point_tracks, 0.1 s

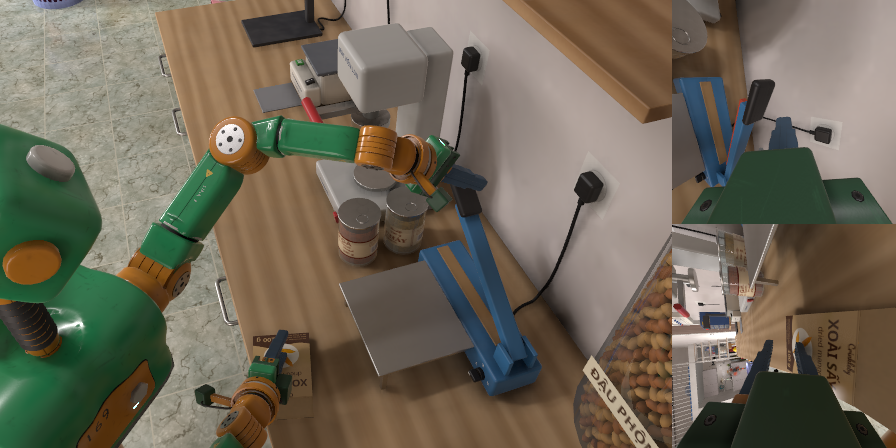R -94 211 1016, 15 -32 94, -8 94 33, 32. L 227 -66 951, 76 16 64, 52 -74 -43, 0. Camera 930, 0 -69 -73
0: (261.9, 386.5, 0.904)
1: (281.1, 332.8, 1.007)
2: (279.6, 359.2, 1.024)
10: (427.2, 164.9, 0.874)
11: (480.2, 176.7, 0.946)
12: (472.5, 186.3, 0.955)

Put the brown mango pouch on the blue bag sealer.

0: (260.7, 395.1, 0.898)
1: (280.1, 340.3, 1.002)
2: (278.4, 367.9, 1.020)
10: (427.7, 165.1, 0.875)
11: (480.7, 176.8, 0.947)
12: (472.8, 186.6, 0.956)
